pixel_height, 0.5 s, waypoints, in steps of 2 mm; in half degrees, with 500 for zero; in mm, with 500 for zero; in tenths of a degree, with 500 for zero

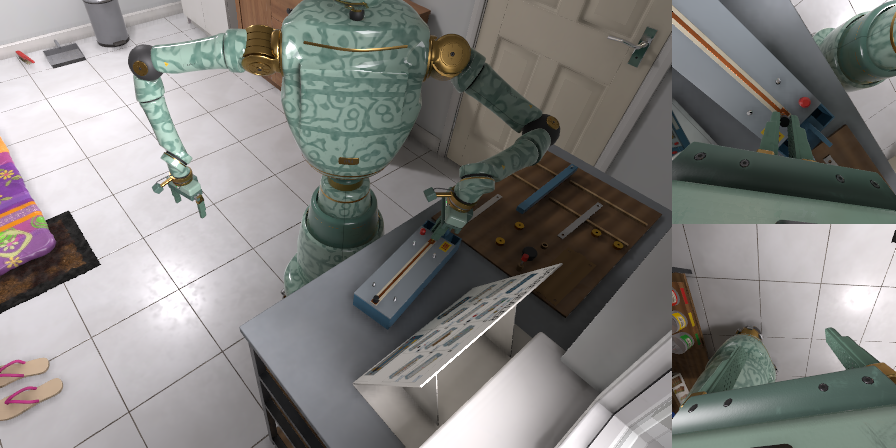R -458 1116 1097, 0 100 0, -82 0 57, 110. L 296 902 811, -26 96 5, 18 0 98, 13. Base. Camera 1798, 2 73 68, 100 -3 0

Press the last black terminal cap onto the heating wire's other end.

R189205341 L434235442500500500488 B500500500
